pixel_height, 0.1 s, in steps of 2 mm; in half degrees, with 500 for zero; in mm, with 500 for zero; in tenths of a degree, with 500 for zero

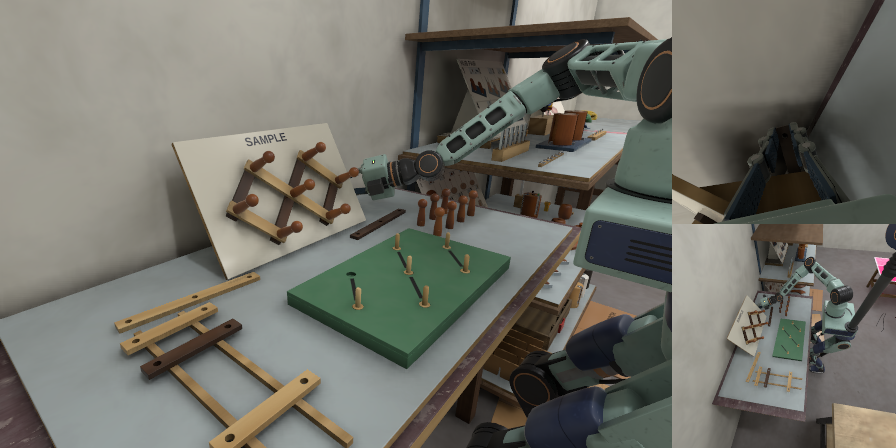R -32 286 995, -93 28 23, 34 90 27, 21. Base. Camera 1073, 0 36 93, 100 0 0

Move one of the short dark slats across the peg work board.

R325192390493509501479 B500500500
